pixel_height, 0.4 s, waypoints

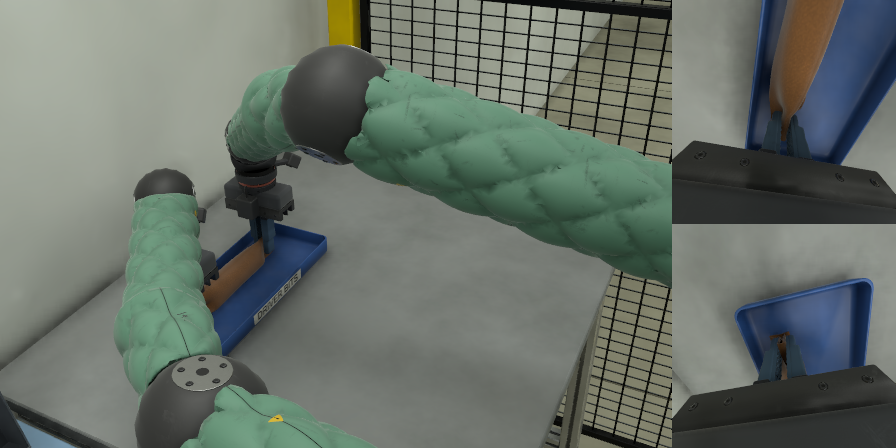R -159 744 1136, 0 100 0, 88 0 -47, 8. L -262 744 944, 1 100 0, 88 -1 -47, 9. Base. Camera 766, -2 53 85, 100 4 0

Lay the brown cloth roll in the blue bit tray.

R264244023500500500532 L187315021500500500530 B500500500
